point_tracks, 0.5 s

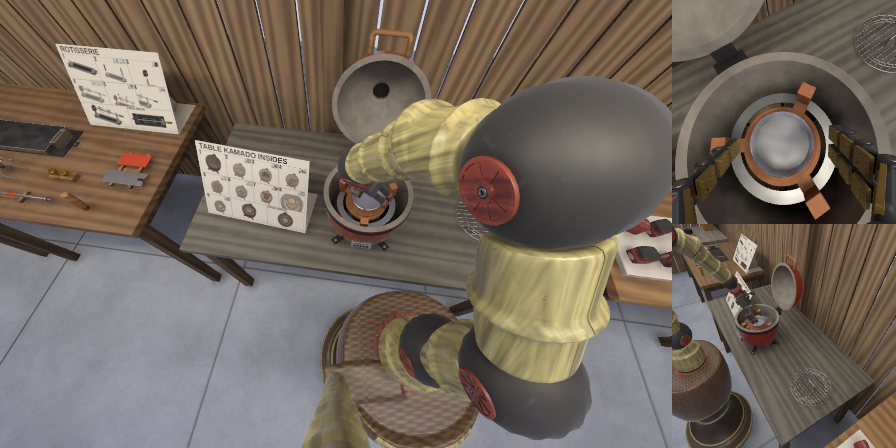R 111 -108 835, 24 7 97, 78 57 -24, 116. Base. Camera 940, 0 -45 -89
0: (364.2, 181.4, 0.719)
1: (352.5, 178.9, 0.852)
2: (386.4, 201.4, 0.819)
base: (0.000, 0.000, 0.000)

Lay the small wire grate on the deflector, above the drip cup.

0: (398.6, 175.7, 0.705)
1: (394.5, 176.5, 0.829)
2: (413.6, 192.7, 0.804)
